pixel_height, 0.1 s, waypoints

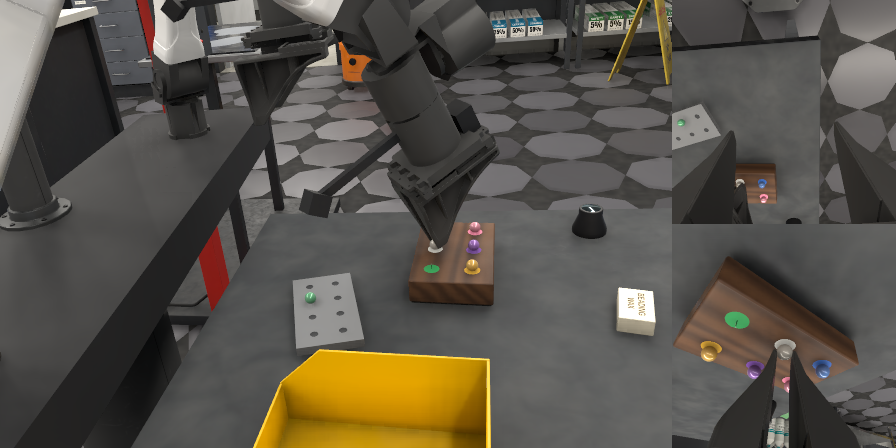R 75 318 577, 40 90 16, -36 0 93, 11. L -103 196 711, 6 100 -4, 16 3 99, 75. Camera 363, -5 45 89, 99 10 0

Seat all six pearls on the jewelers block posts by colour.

R435235044500500500511 L267106167
